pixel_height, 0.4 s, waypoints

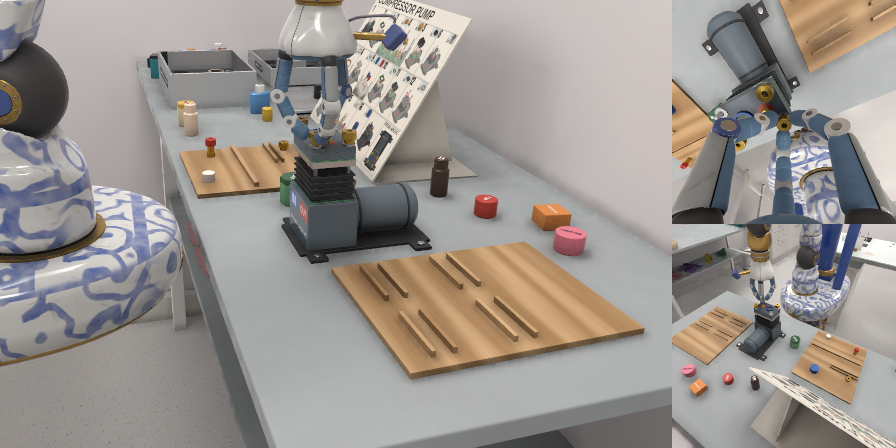R -16 241 840, 0 100 -1, -63 0 -78, 17, tips 0 -17 146, 14 8 147, -14 7 146. Base. Camera 406, 1 40 92, 100 -3 0

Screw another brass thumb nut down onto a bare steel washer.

R316129164499401501502t500499500i500500500m500501499 B500500500
